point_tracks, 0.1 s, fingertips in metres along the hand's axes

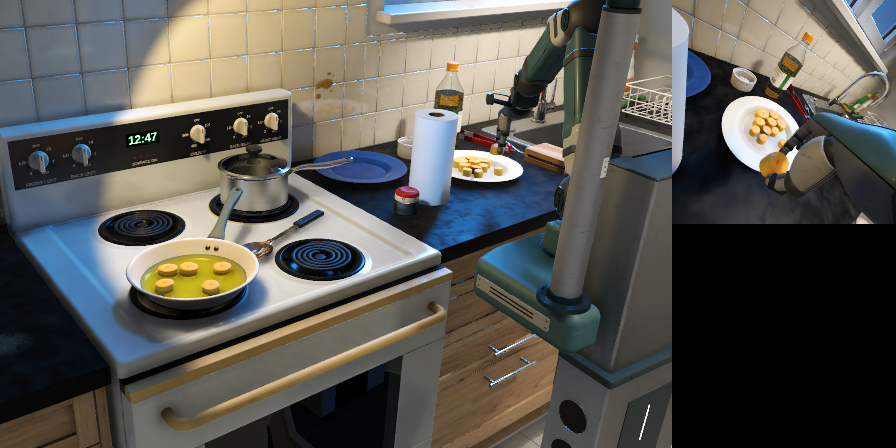R 436 -209 1895, -14 89 43, 12 -42 90, 18, tips 15 24 125, 15 70 126, 7 44 65. Base. Camera 725, 4 -91 -42
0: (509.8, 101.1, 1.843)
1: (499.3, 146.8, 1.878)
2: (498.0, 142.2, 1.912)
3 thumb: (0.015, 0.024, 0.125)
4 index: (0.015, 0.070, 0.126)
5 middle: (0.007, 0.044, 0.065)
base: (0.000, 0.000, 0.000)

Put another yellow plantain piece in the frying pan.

0: (509.0, 99.1, 1.790)
1: (498.5, 145.4, 1.830)
2: (497.4, 142.6, 1.851)
3 thumb: (0.015, 0.031, 0.123)
4 index: (0.016, 0.064, 0.124)
